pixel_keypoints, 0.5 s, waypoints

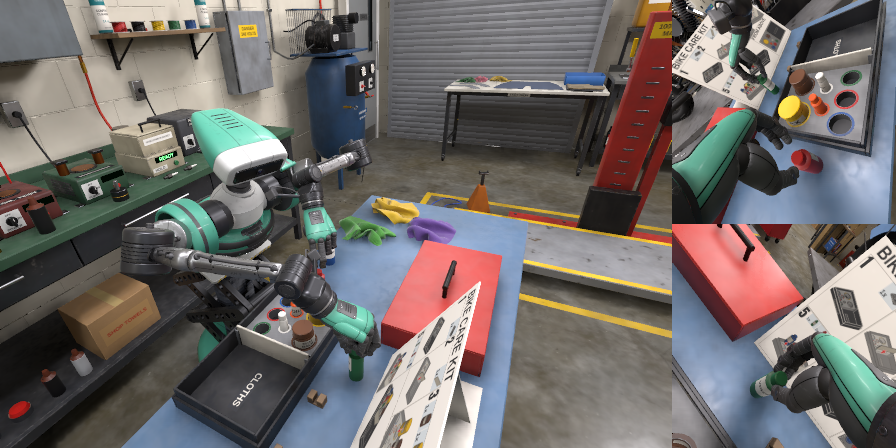R 41 253 720, 5 87 49, 100 -1 -10, 14, tips 15 31 124, 24 61 126, 6 60 125, -10 41 57, -21 41 52. L -53 95 947, 6 87 49, -27 -46 85, 32, tips 15 -23 124, 24 -70 125, 6 -71 125, -10 -40 66, -21 -39 60. Base. Camera 663, -5 -87 -49

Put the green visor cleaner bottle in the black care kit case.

R517602483514671483524670485t502518494i498489496m500493497r499503498l500500500 Lt500500500i500500500m500501500r500500500l501501500 B500500500
